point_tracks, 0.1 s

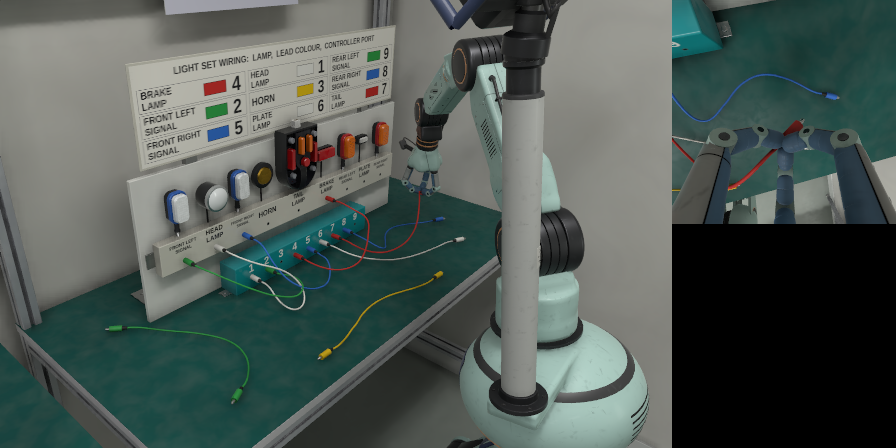R 242 -91 1624, -2 80 61, 99 -7 11, 1, tips 0 -8 133, 5 4 129, -9 7 133. Base. Camera 774, 2 -90 -44
0: (424.6, 154.6, 1.551)
1: (416.3, 191.4, 1.622)
2: (423.6, 190.9, 1.625)
3: (0.000, -0.008, 0.133)
4: (0.005, 0.004, 0.129)
5: (-0.009, 0.007, 0.133)
base: (0.000, 0.000, 0.000)

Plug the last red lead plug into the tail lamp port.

0: (424.5, 152.7, 1.517)
1: (409.0, 190.7, 1.579)
2: (415.5, 190.9, 1.585)
3: (0.000, -0.002, 0.128)
4: (0.001, 0.001, 0.126)
5: (-0.001, 0.000, 0.126)
